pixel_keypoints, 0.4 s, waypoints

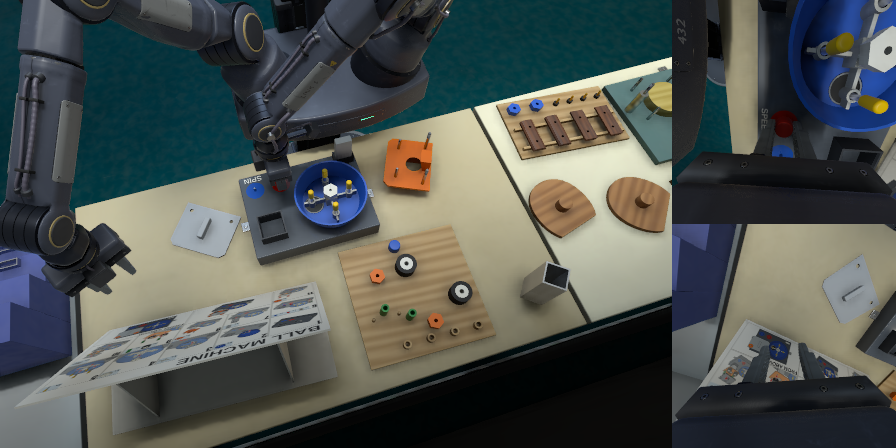R -390 95 760, 1 41 91, 71 -65 29, 41. L -128 -102 975, 0 41 91, 29 87 -39, 24. Base. Camera 913, 0 -41 -91

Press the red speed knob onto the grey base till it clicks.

R244544500 L437394516446443519443432509 B500500500
